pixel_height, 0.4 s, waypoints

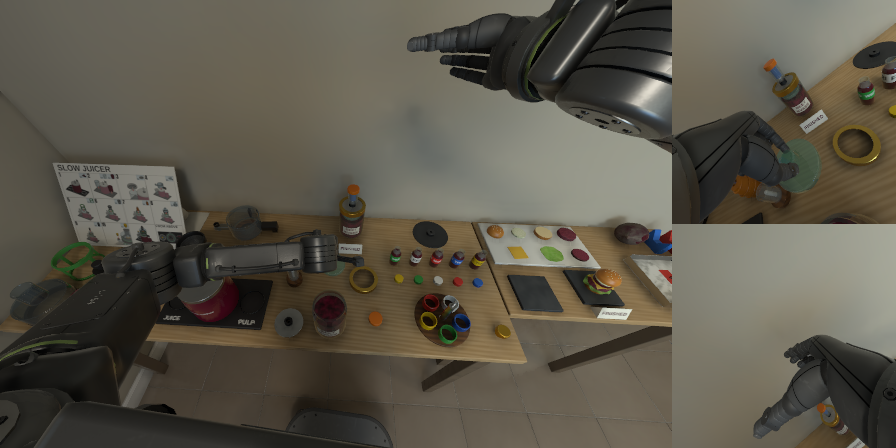R 118 76 356, -78 17 61, 63 11 77, 81, tips 13 -10 103, 18 89 104, 3 90 105, -11 90 102, -24 88 86. L -9 562 365, 7 100 1, 0 1 -100, 8, tips 12 -26 105, 13 -54 105, 5 -38 52, -8 -35 48, -18 -35 43. Camera 748, 0 75 66, 100 0 0

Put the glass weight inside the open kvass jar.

R434040672500500500500 L328287199498537500492t502484495i502516495m500500500r499499499l500501500
